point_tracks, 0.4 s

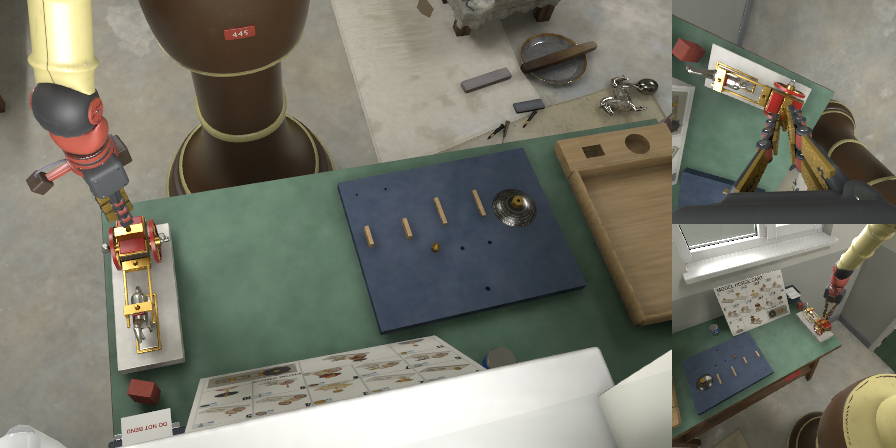R -353 -17 1075, -4 48 87, -63 -69 36, 10. Camera 1126, 4 -48 -88
0: (100.1, 172.2, 0.970)
1: (125.0, 218.7, 1.069)
2: (115.7, 206.2, 1.080)

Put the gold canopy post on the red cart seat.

0: (101.8, 175.7, 0.979)
1: (125.0, 219.3, 1.081)
2: (118.7, 210.8, 1.088)
